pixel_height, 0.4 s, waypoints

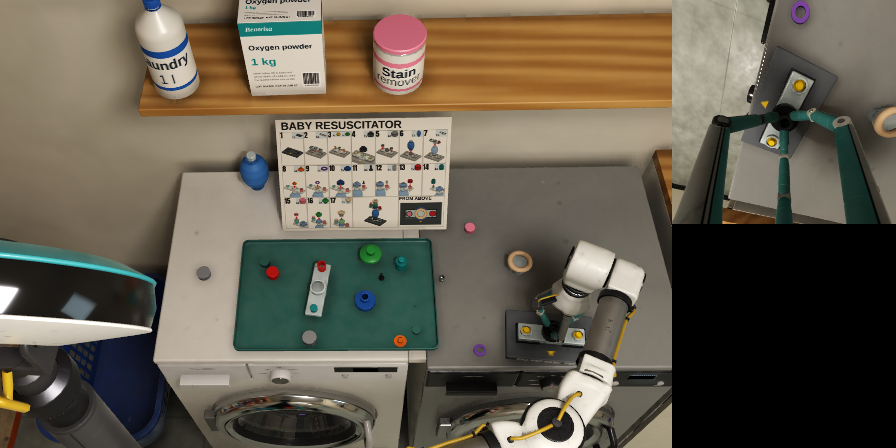R 432 1498 666, 0 100 0, 21 0 98, 20, tips 0 -15 199, 14 8 199, -15 9 199. Base. Camera 1564, -3 84 54, 100 4 0

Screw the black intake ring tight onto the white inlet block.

R553327067500503500505t500497500i501500500m498502500 B500500500
